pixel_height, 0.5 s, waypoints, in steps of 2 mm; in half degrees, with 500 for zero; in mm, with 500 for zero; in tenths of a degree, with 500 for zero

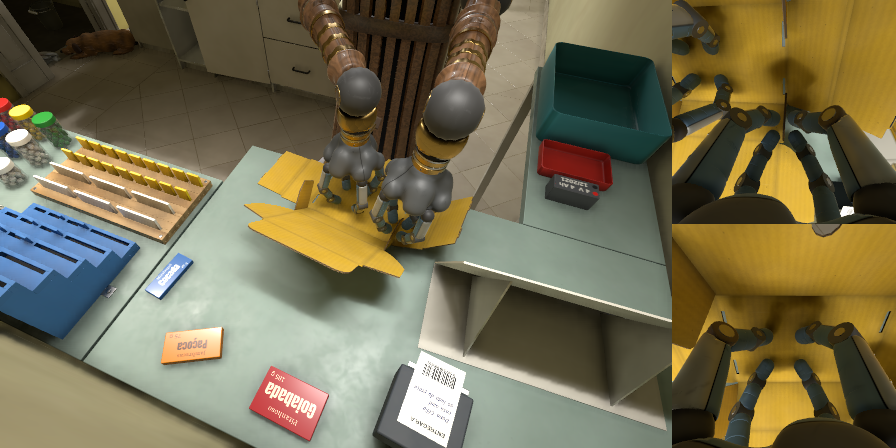R 42 642 538, 0 100 0, 29 0 -96, 50, tips 0 -34 179, 35 0 179, 0 35 179, -34 0 179. L 133 580 406, -12 99 -1, 95 12 28, 23, tips 0 21 179, 20 0 179, 0 -22 179, -22 0 179. Base. Camera 1463, 1 82 58, 100 -1 0

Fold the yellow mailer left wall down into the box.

R350196406499500499510t500493503i504501502m500503501r496501502 L395224441500500500482t500491500i490500499m500510500r510500500 B500500500
